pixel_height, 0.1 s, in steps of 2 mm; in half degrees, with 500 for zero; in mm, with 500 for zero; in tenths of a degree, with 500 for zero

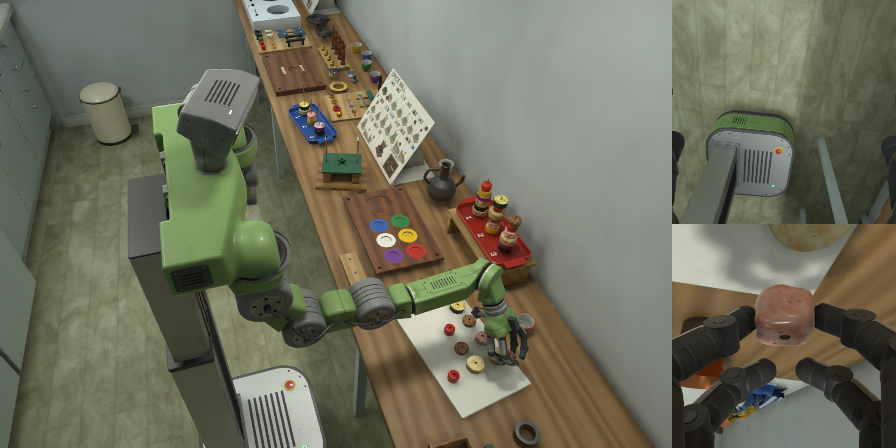R 472 1198 690, 38 82 -43, 75 0 67, 29, tips 18 -22 147, 18 24 147, -18 15 145, -18 -13 145. L -407 1133 1545, 0 100 0, 93 0 37, 126, tips 18 74 147, 18 -74 147, -18 -74 147, -18 74 147. Base. Camera 2141, 0 71 70, 100 0 0

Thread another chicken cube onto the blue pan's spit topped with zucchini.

R500336490500487500485t500506498i500490498m500499500r500500500 L227144504 B500500500
